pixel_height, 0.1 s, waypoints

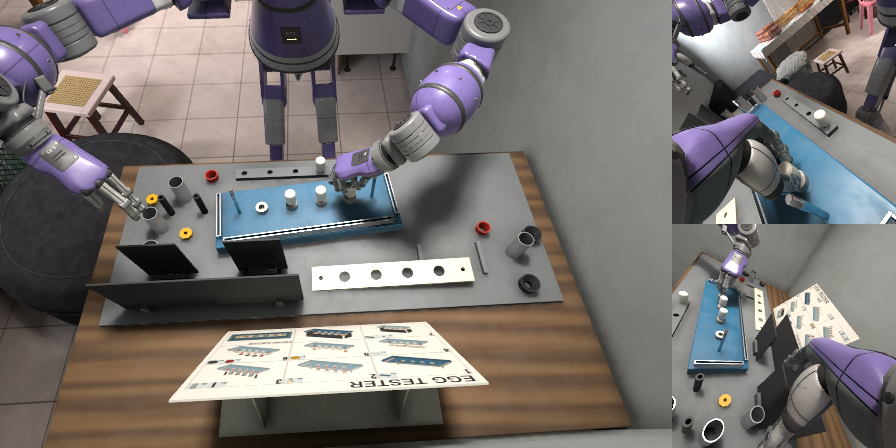R -398 564 373, 0 100 0, 88 0 -48, 96, tips 15 -12 123, 23 106 124, 6 106 125, -10 40 66. L 43 697 495, -1 100 0, 99 1 -13, 15, tips 21 -32 124, 23 -62 124, 5 -62 125, -11 -43 56. Base. Camera 797, 1 87 49, 100 -1 0

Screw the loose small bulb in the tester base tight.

R112196234499500500500t500500500i500500500m500500500r500500500 L350185101500501499485t497495499i500502500m500502499r500500500 B500500500
